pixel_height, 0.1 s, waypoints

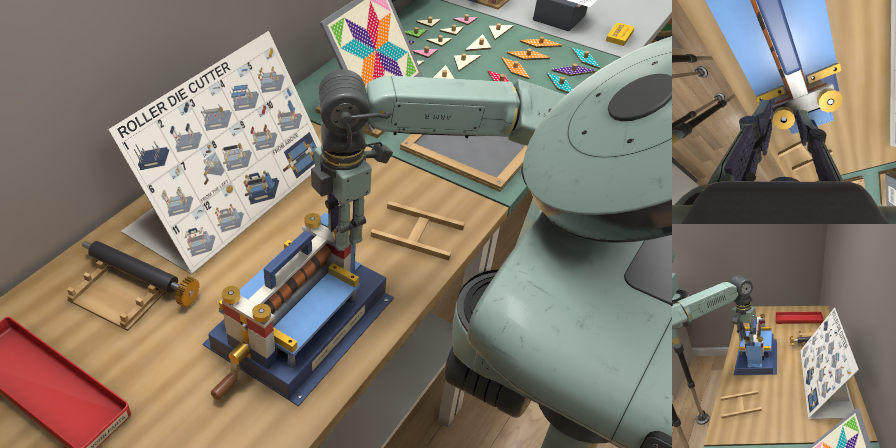R 15 841 885, 0 100 0, -52 0 85, 33. Base. Camera 1022, 0 68 73, 100 -1 0

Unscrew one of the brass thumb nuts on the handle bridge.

R340227181500499500489 B500500500
